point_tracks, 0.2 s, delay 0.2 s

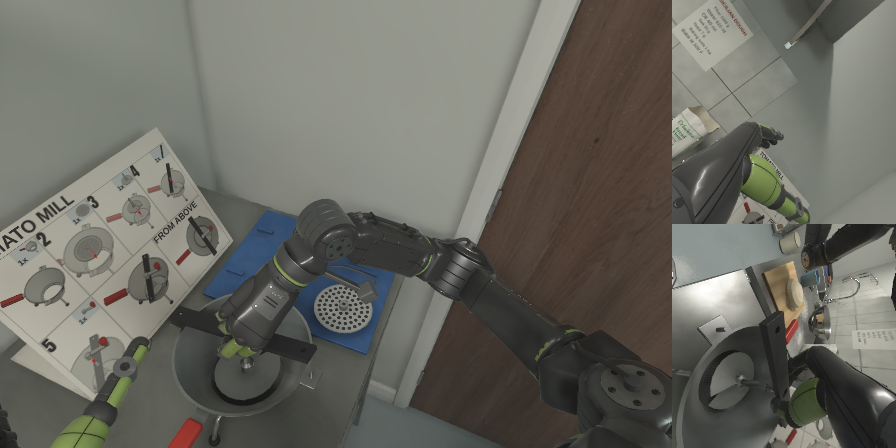R -145 164 631, -54 38 75, -38 69 -62, 17, tips 16 29 124, 23 57 124, 6 66 125, -10 43 56, -22 42 51. L -218 102 329, -13 -77 63, 98 2 22, 96, tips 15 12 123, 21 -106 124, 4 -106 125, -13 -107 122, -28 -104 102. Camera 727, 7 -73 -68
0: (272.6, 314.9, 0.541)
1: (245.1, 321.6, 0.643)
2: (232.1, 342.7, 0.620)
3: (0.016, 0.029, 0.124)
4: (0.023, 0.057, 0.124)
5: (0.006, 0.066, 0.125)
6: (-0.010, 0.043, 0.056)
7: (-0.022, 0.042, 0.051)
10: (-1.7, 545.1, 0.254)
11: (136.2, 350.3, 0.342)
12: (-30.2, 357.3, 0.317)
13: (0.015, 0.012, 0.123)
14: (0.021, -0.106, 0.124)
15: (0.004, -0.106, 0.125)
16: (-0.013, -0.107, 0.122)
17: (-0.028, -0.104, 0.102)

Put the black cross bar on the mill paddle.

0: (273.2, 315.7, 0.544)
1: (243.4, 326.3, 0.642)
2: (235.6, 339.0, 0.628)
3: (0.014, 0.054, 0.114)
4: (0.022, 0.053, 0.122)
5: (0.005, 0.049, 0.118)
6: (-0.010, 0.044, 0.056)
7: (-0.021, 0.041, 0.052)
10: (-1.6, 545.9, 0.253)
11: (136.4, 350.7, 0.342)
12: (-30.1, 357.8, 0.316)
